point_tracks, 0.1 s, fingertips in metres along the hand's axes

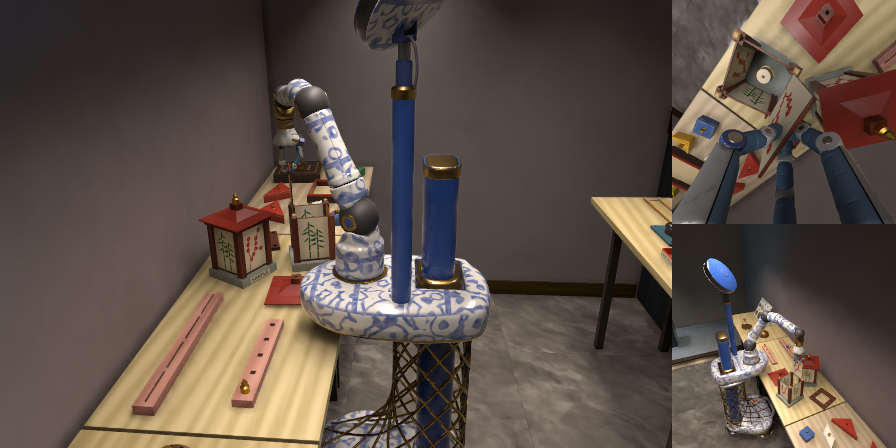R -165 -187 1933, 2 93 38, -99 7 -11, 0, tips 0 -10 146, 5 4 145, -5 4 146. Base. Camera 920, -3 -92 -39
0: (285.4, 135.0, 1.887)
1: (290.3, 168.9, 1.934)
2: (284.5, 169.3, 1.932)
3 thumb: (0.000, -0.010, 0.146)
4 index: (0.005, 0.004, 0.145)
5 middle: (-0.005, 0.004, 0.146)
base: (0.000, 0.000, 0.000)

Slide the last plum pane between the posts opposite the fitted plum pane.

0: (285.5, 136.1, 1.889)
1: (296.0, 169.7, 1.938)
2: (278.9, 170.7, 1.931)
3 thumb: (0.000, 0.019, 0.125)
4 index: (-0.028, -0.016, 0.113)
5 middle: (0.028, -0.016, 0.112)
